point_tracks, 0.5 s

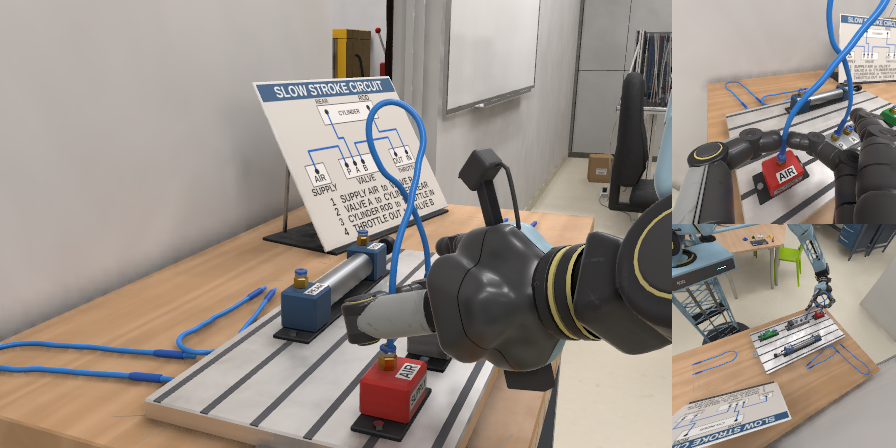R 42 66 575, -58 13 80, 79 -17 60, 2, tips 0 -14 157, 30 95 177, 0 11 160, -30 103 173. Base. Camera 319, 0 -97 -24
0: (492.9, 295.6, 0.478)
1: (374.6, 304.3, 0.568)
2: (393.6, 298.3, 0.581)
3: (0.000, -0.014, 0.157)
4: (0.030, 0.095, 0.177)
5: (0.000, 0.011, 0.160)
6: (-0.030, 0.103, 0.173)
base: (0.000, 0.000, 0.000)

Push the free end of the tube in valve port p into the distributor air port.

0: (492.9, 299.5, 0.480)
1: (375.6, 306.6, 0.570)
2: (393.0, 300.8, 0.582)
3: (0.000, 0.001, 0.149)
5: (0.000, -0.013, 0.145)
6: (-0.030, 0.108, 0.170)
